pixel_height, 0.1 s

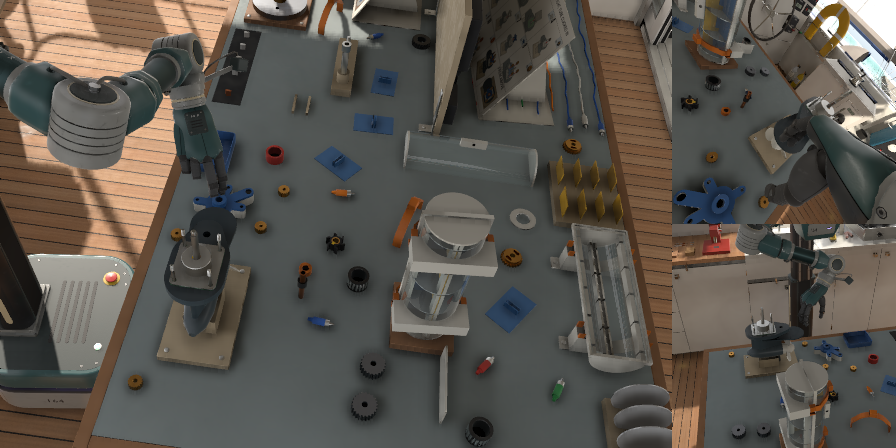R -147 971 873, 3 100 -2, 35 -3 -94, 65, tips 15 7 124, 23 87 125, 6 86 125, -10 40 66, -21 39 60. Camera 1163, 7 78 62, 100 -9 0

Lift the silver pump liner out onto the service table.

R207168239500511502499t500500500i500501500m500500500r500500500l500500500
